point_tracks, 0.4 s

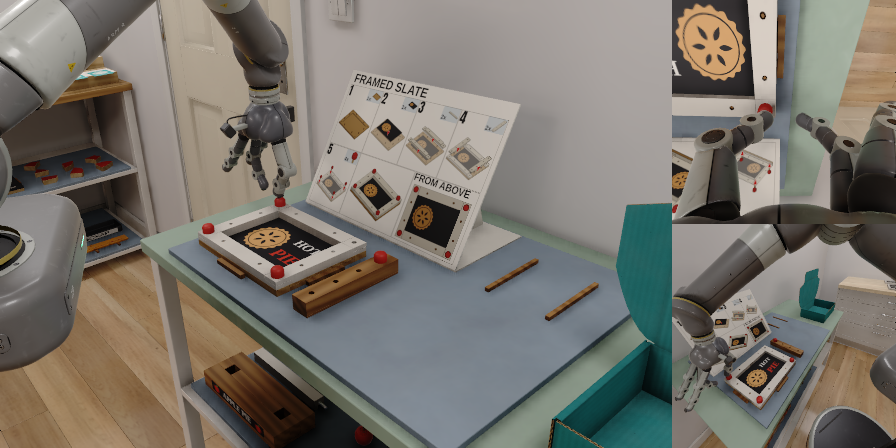R -134 -84 1296, 2 89 46, -64 -34 69, 30, tips 0 -27 175, 30 121 160, 0 27 178, -30 122 160. Base. Camera 563, -4 -90 -43
0: (265.8, 126.9, 1.240)
1: (276.9, 186.2, 1.279)
2: (263.1, 178.9, 1.313)
3: (0.000, -0.027, 0.175)
4: (0.030, 0.121, 0.160)
5: (0.000, 0.027, 0.178)
6: (-0.030, 0.122, 0.160)
base: (0.000, 0.000, 0.000)

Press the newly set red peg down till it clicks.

0: (266.8, 131.8, 1.244)
1: (278.0, 191.1, 1.281)
2: (263.0, 183.1, 1.318)
3: (0.000, -0.031, 0.177)
4: (0.030, 0.126, 0.156)
6: (-0.030, 0.125, 0.157)
